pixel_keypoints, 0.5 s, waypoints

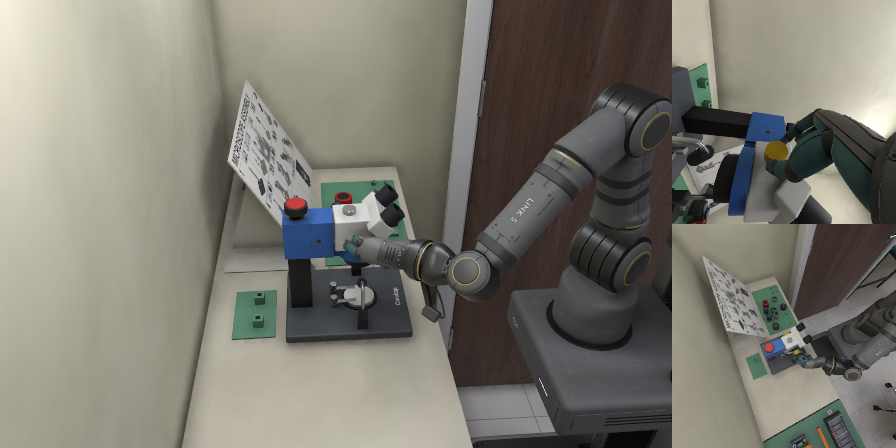R 41 38 981, -30 -11 95, -91 -27 -32, 14, tips 13 22 104, 13 58 105, 5 38 52. Base. Camera 1597, -2 -82 -57

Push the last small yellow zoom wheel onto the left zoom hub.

R549544509528529506517525510t502518494i502481494m500500501 B500500500
